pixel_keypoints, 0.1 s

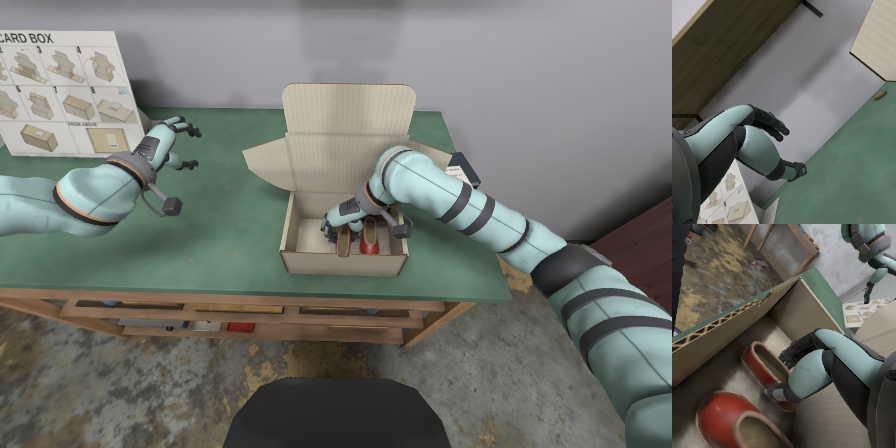R 11 30 529, 1 58 82, -100 -2 2, 26, tips 12 15 104, 17 54 105, 3 53 105. L -281 -150 486, 14 -16 98, -13 97 18, 44, tips 12 -11 104, 18 -67 105, 4 -67 105. Base. Head 1 44. Camera 1301, 0 -58 -82

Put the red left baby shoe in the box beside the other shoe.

R505469515512523513498522512t500511498i500496499m500494498 L302369500357412501358359499t500500500i500500500m500500500 B500500500
